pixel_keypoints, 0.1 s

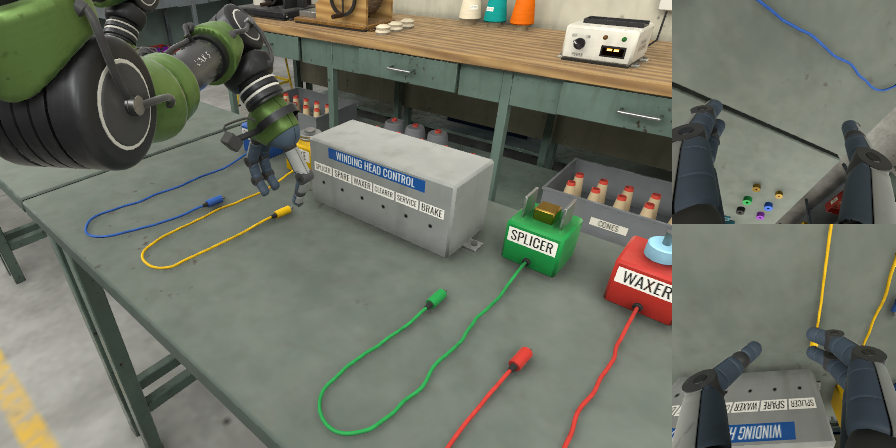R -86 -54 754, 6 81 58, -75 -35 56, 49, tips 0 -34 145, 12 32 146, -12 32 146. L -410 -221 959, 3 85 53, -35 51 -79, 126, tips 0 75 145, 12 -74 147, -12 -74 147. Base. Camera 1304, -3 -84 -54

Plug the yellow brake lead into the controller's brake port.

R430351567455459561426439562t500500500i500500500m500500500 L285249500276357500324322500 B500500500
